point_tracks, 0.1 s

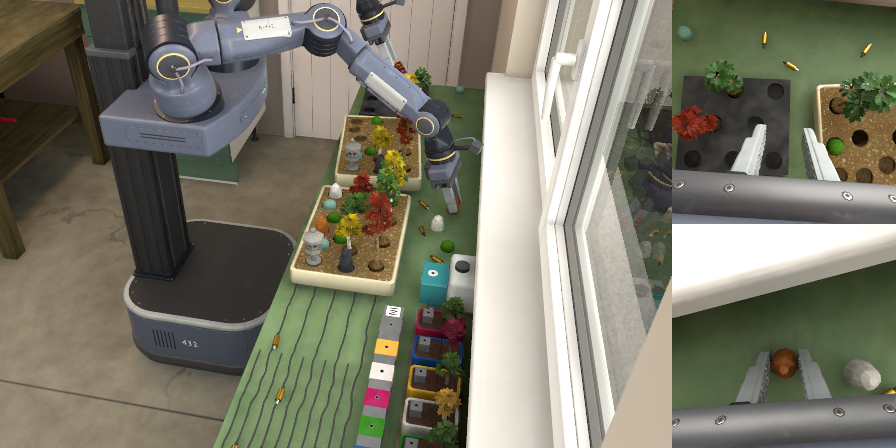R 281 -50 1555, 31 83 47, -36 56 -75, 29. L 154 -461 1836, 41 78 47, -21 59 -78, 37. Base. Camera 917, 1 -80 -60
0: (441.6, 158.0, 1.499)
1: (455.7, 196.7, 1.574)
2: (451.1, 207.7, 1.537)
10: (373.3, 19.0, 1.779)
11: (388.3, 62.7, 1.814)
12: (391.2, 54.8, 1.858)
base: (0.000, 0.000, 0.000)

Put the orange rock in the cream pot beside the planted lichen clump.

0: (441.0, 151.5, 1.489)
1: (455.3, 190.9, 1.563)
2: (450.7, 201.5, 1.528)
10: (373.4, 19.1, 1.779)
11: (388.3, 62.7, 1.814)
12: (391.2, 54.8, 1.858)
